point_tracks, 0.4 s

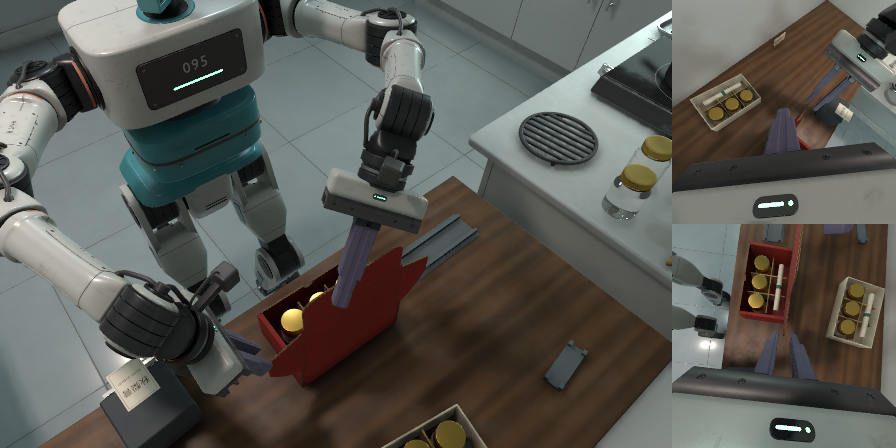R -116 198 753, 33 38 86, 60 63 -50, 21. L 7 100 710, -30 92 24, -95 -27 -17, 0. Base. Camera 928, 0 -62 -78
0: (211.4, 343.6, 0.649)
1: (248.1, 347.7, 0.763)
2: (262.8, 369.0, 0.742)
10: (368.0, 214.7, 0.682)
11: (333.5, 293.6, 0.708)
12: (347.3, 297.1, 0.712)
base: (0.000, 0.000, 0.000)

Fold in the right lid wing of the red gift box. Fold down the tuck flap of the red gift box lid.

0: (235.1, 351.2, 0.701)
1: (266.3, 354.1, 0.815)
2: (280.3, 374.3, 0.795)
10: (366.1, 223.6, 0.705)
11: (331.9, 299.4, 0.731)
12: (345.2, 302.9, 0.734)
